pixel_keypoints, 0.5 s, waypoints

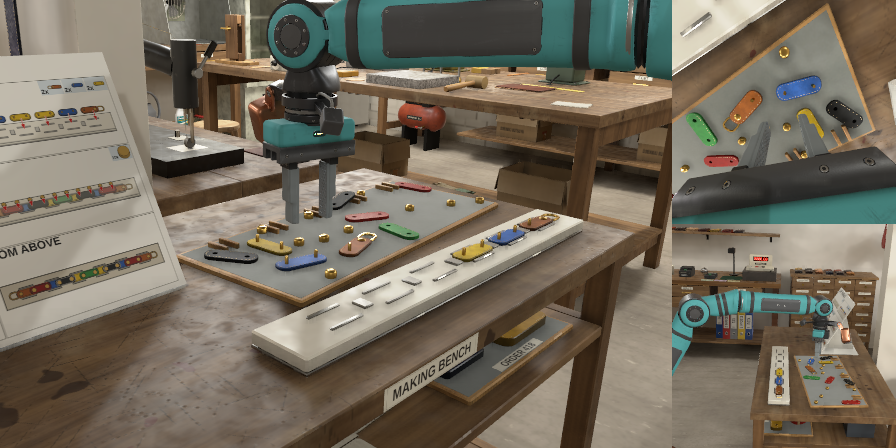R -35 -18 882, -2 95 32, -84 16 -52, 40. Camera 333, 2 -95 -32

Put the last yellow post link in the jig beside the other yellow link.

R433358513449484520419499505
